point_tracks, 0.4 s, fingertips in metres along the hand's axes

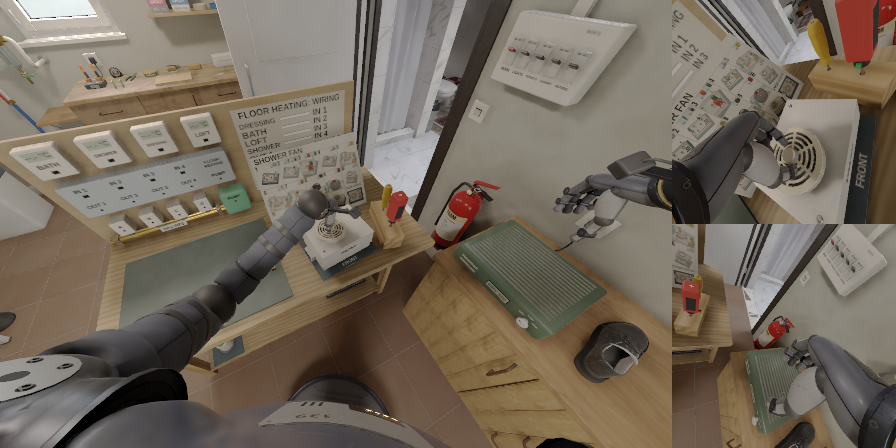R 455 -6 435, -1 64 77, 27 -74 62, 61, tips 16 9 124, 21 85 125, 4 85 125, -13 85 122, -27 87 109. L -18 1 752, 0 64 77, -21 75 -62, 18, tips 14 -23 125, 16 -70 126, 7 -44 66, -10 -41 58, -22 -41 53. Base. Head 8 50. Camera 717, 0 -64 -77
0: (632.9, 168.4, 0.343)
1: (577.6, 235.7, 0.410)
2: (562.1, 205.4, 0.459)
3 thumb: (0.016, 0.009, 0.124)
4 index: (0.021, 0.085, 0.125)
5 middle: (0.004, 0.085, 0.125)
6 ring: (-0.013, 0.085, 0.122)
7 little: (-0.027, 0.087, 0.109)
10: (329.0, 197.4, 0.660)
11: (328.5, 227.7, 0.741)
12: (331.1, 219.1, 0.764)
13 thumb: (0.014, -0.023, 0.125)
14 index: (0.016, -0.070, 0.126)
15 middle: (0.007, -0.044, 0.066)
16 ring: (-0.010, -0.041, 0.058)
17 little: (-0.022, -0.041, 0.053)
base: (0.000, 0.000, 0.000)
head: (0.138, 0.873)

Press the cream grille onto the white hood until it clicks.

0: (632.9, 168.4, 0.342)
1: (577.6, 235.7, 0.409)
2: (562.1, 205.3, 0.459)
3 thumb: (0.015, 0.009, 0.124)
7 little: (-0.027, 0.086, 0.109)
10: (329.0, 196.5, 0.656)
11: (328.4, 227.2, 0.736)
12: (331.1, 218.3, 0.761)
14 index: (0.015, -0.071, 0.126)
15 middle: (0.006, -0.043, 0.073)
16 ring: (-0.010, -0.040, 0.064)
17 little: (-0.022, -0.039, 0.057)
